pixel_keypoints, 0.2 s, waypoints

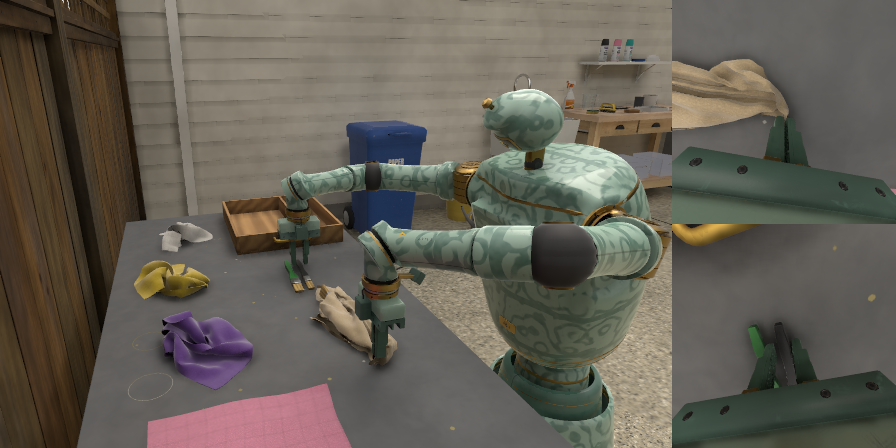R -102 101 1335, 0 95 32, 96 -9 27, 22. L 81 237 897, 0 94 33, 32 31 -90, 2. Base. Camera 563, 0 -94 -33

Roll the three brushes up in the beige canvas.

R462482492456544492470542493 L544600500544691497538679502 B500500500
